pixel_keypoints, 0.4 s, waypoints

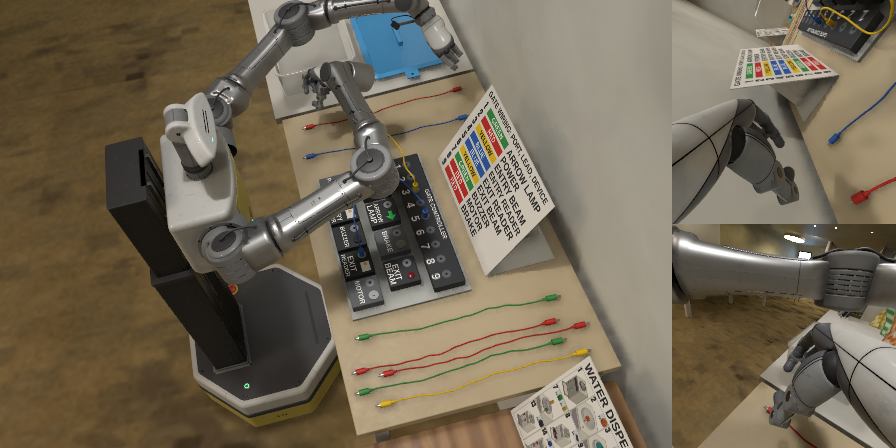R -76 -369 1932, -34 52 78, -46 -82 34, 17, tips 16 27 122, 17 74 123, 7 47 80, -11 43 71. L 348 -485 1961, 59 38 71, -26 -75 61, 17, tips 16 -27 122, 18 -74 124, 6 -47 80, -11 -43 71. Base. Camera 2399, -13 -55 -83

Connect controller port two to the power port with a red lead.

R493303590474346577473337578t500500500i500500500m500500500r500500500 L590265578615280567620293566t500500500i500500500m500500499r500499500 B500500500
